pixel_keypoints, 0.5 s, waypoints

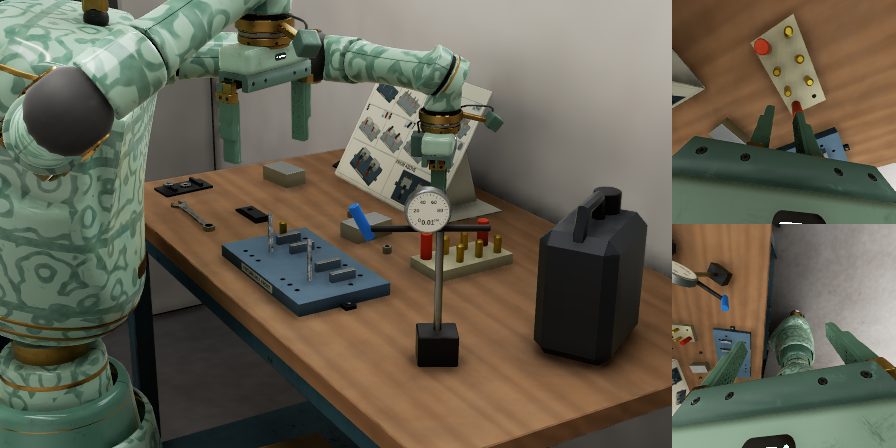R -83 -100 1350, 0 93 36, -63 28 -72, 110. L 166 -37 1817, 0 94 35, -18 35 -92, 27. Base. Camera 716, -1 -94 -35

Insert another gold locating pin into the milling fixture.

R429228500466358500393393500 L611372502609485502610470502 B500500500
